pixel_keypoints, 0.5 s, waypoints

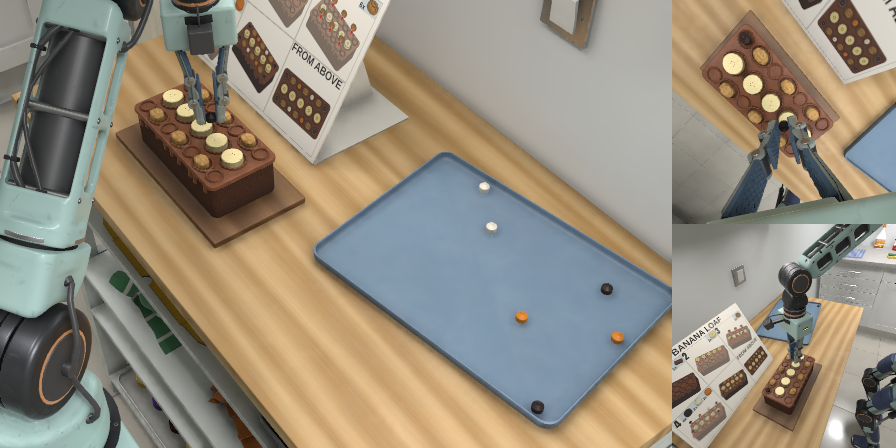R -180 -165 1430, 1 70 72, 99 -12 11, 15. Base. Camera 1066, 0 -69 -72

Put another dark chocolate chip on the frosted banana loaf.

R308186538309291535330285537 B500500500
